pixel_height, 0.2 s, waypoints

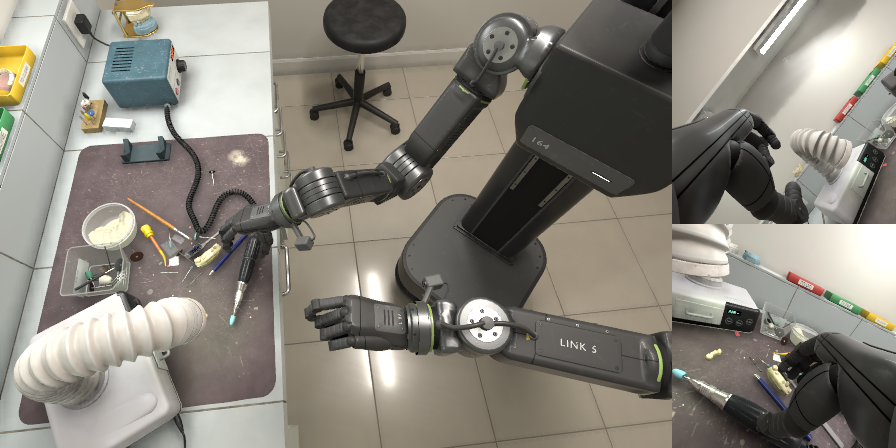R -164 676 277, -29 91 -28, -95 -26 14, 49, tips 13 9 104, 18 70 105, 3 71 105, -11 71 103, -23 72 92. L -15 526 106, -77 63 -10, 64 75 -17, 25, tips 13 -13 91, 13 -66 91, 5 -36 63, -9 -34 55, -18 -33 50. Camera 753, 1 90 44, 100 -1 0

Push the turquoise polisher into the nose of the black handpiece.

R246243103498497498501t500500500m500500500r500500500l500501500 L320325227500500500501t500500500i500500500m500500500r500500499l501500499
